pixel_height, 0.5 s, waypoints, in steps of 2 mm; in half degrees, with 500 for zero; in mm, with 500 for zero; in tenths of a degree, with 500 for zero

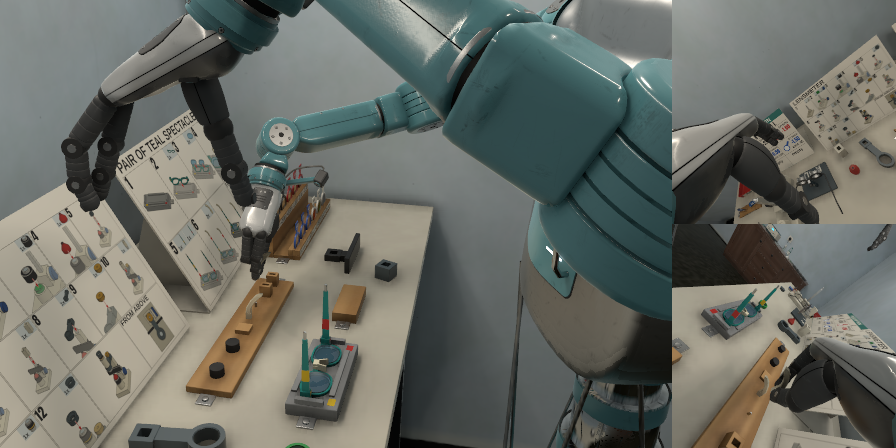R -128 508 956, -12 99 -6, -21 -9 -97, 0, tips 15 38 124, 16 55 126, 6 45 64. L -130 183 477, 0 100 0, 100 0 -4, 96, tips 15 12 123, 21 -106 124, 4 -106 125. Base. Camera 1361, 0 41 91, 100 -1 0

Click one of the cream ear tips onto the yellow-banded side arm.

R287294453499502499500t501510496i501490497m500500500 L168190589 B500500500
